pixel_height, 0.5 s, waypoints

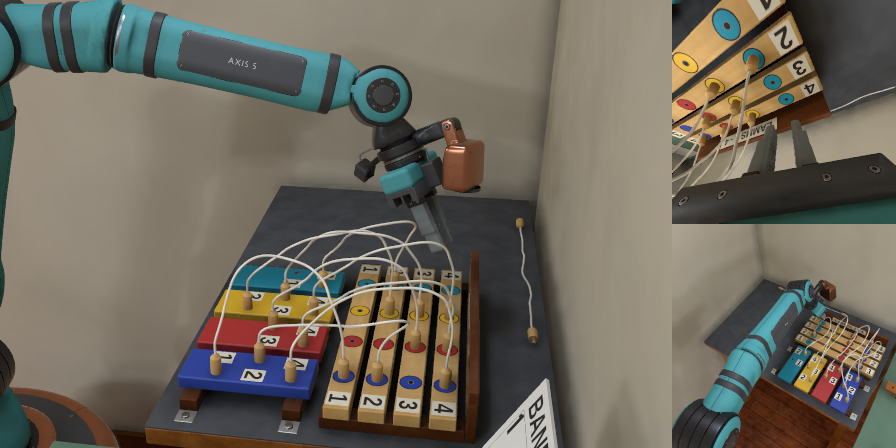R 149 525 1041, 40 87 -28, 47 7 88, 21. Base. Camera 642, 0 43 90, 100 0 0

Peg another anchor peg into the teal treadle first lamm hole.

R470244119500431524500 B500500500
